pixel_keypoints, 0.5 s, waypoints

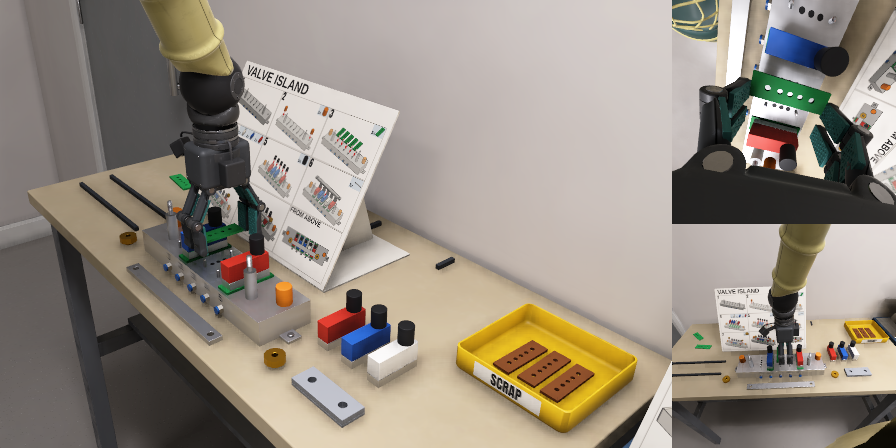R -170 15 1020, -1 90 44, 77 -28 58, 81. Camera 570, 0 -89 -45

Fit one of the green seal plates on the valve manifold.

R384439517363560521413533514
